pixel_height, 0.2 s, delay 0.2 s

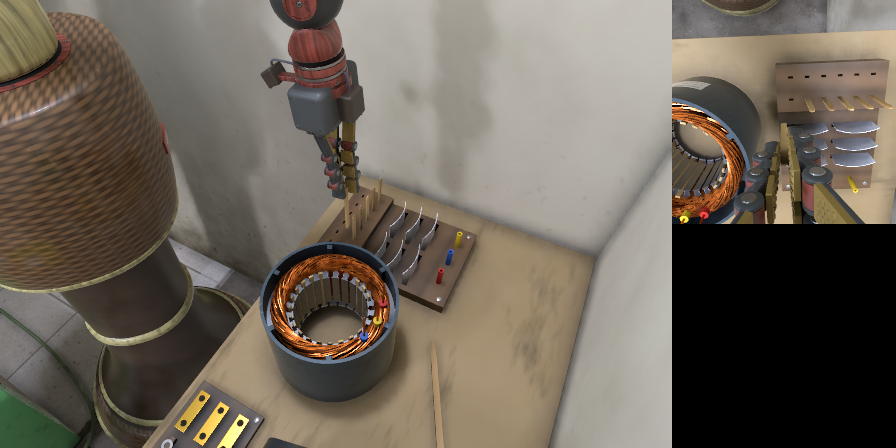R -12 472 483, 10 99 -5, 50 -1 87, 6. Camera 684, -3 76 65, 100 4 0

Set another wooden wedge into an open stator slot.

R349209254500500501494
